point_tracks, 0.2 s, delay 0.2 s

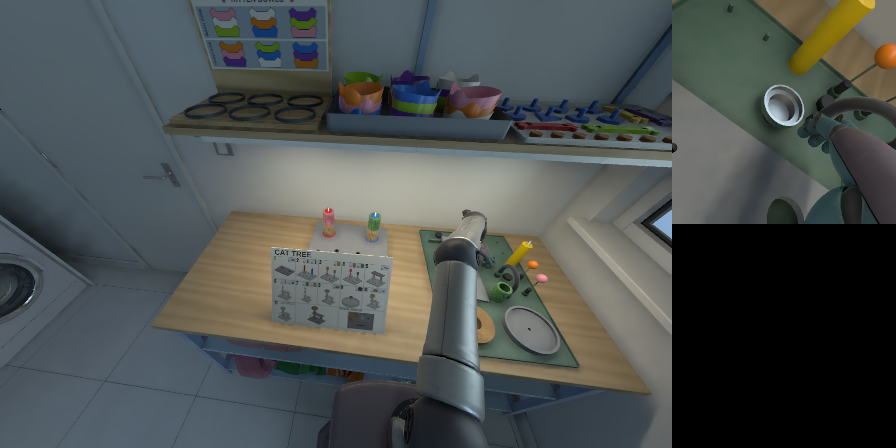R 572 149 980, -21 68 70, 97 23 6, 96, tips 15 -34 109, 21 127 110, 4 128 111, -12 128 107, -30 123 86. Base. Camera 861, 0 -73 -69
0: (484.5, 239.9, 0.895)
1: (453.5, 254.1, 0.976)
2: (478.2, 260.0, 0.983)
3: (0.015, -0.034, 0.109)
4: (0.021, 0.127, 0.110)
5: (0.004, 0.128, 0.111)
6: (-0.012, 0.128, 0.107)
7: (-0.030, 0.123, 0.086)
base: (0.000, 0.000, 0.000)

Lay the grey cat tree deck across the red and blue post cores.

0: (480.2, 247.0, 0.924)
1: (450.2, 260.1, 1.004)
2: (474.0, 265.8, 1.013)
5: (0.004, 0.127, 0.111)
6: (-0.012, 0.128, 0.108)
